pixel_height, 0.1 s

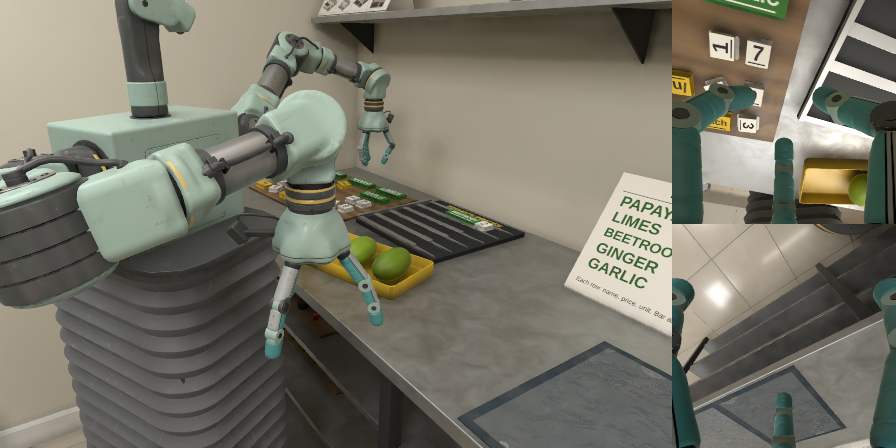R -31 334 542, 0 100 0, 53 0 85, 142, tips 0 -82 147, 71 41 147, -71 41 147. L 112 348 1471, 0 100 0, 98 0 -18, 53, tips 0 35 147, 30 -17 146, -30 -17 147. Base. Camera 523, 0 36 93, 100 0 0

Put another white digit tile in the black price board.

R312314189 L366167142500535500488t500497499i495503499m504502498 B500500500
